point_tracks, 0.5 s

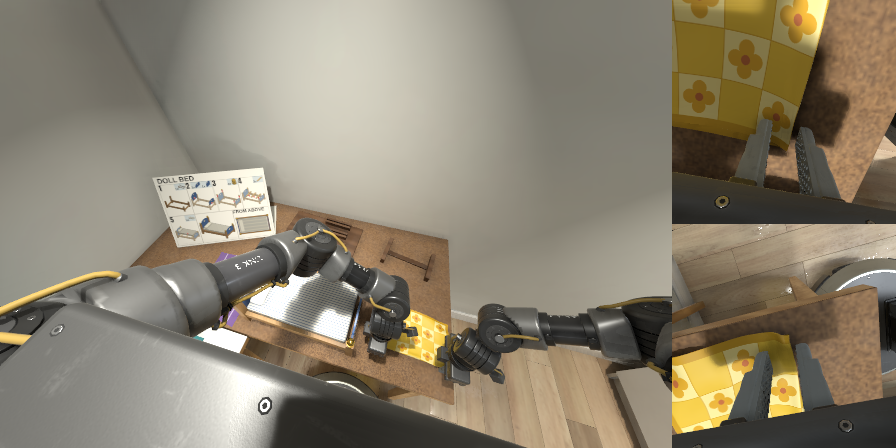R 325 424 679, 0 64 77, -30 74 -61, 23. L 126 375 721, 0 64 77, -30 74 -61, 23. Base. Camera 817, 0 -64 -77
0: (459.2, 355.9, 0.586)
1: (442.4, 355.3, 0.692)
2: (442.2, 371.2, 0.665)
10: (379.8, 329.4, 0.629)
11: (372.7, 346.7, 0.708)
12: (375.4, 332.5, 0.734)
base: (0.000, 0.000, 0.000)

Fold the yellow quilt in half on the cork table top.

0: (471.4, 350.2, 0.534)
1: (451.1, 350.4, 0.639)
2: (451.3, 367.5, 0.613)
10: (384.2, 322.0, 0.576)
11: (376.0, 341.6, 0.655)
12: (378.8, 326.5, 0.682)
